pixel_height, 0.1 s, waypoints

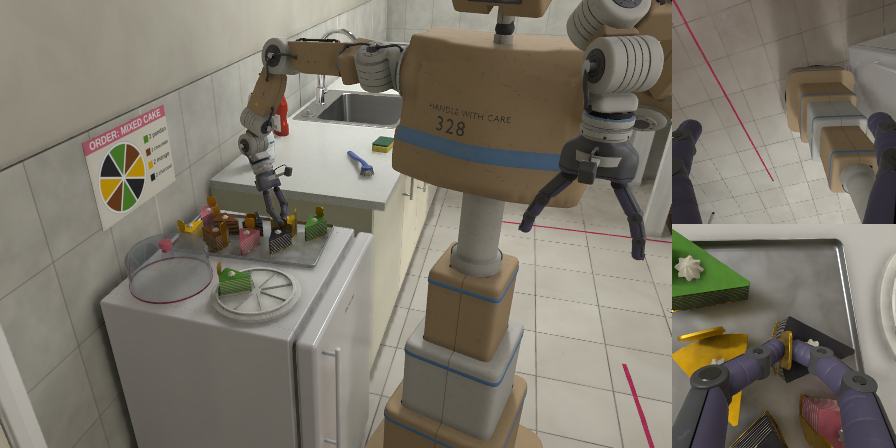R -163 746 1400, 34 86 -38, -41 -23 -88, 0, tips 0 -7 147, 0 10 147. L 338 381 660, 0 100 0, -85 0 52, 126, tips 0 75 146, 0 -74 147. Base. Camera 824, 0 48 88, 100 1 0

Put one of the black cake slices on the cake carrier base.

R281219077500500500499t500507496i500488495 L579235442500500500500 B500500500
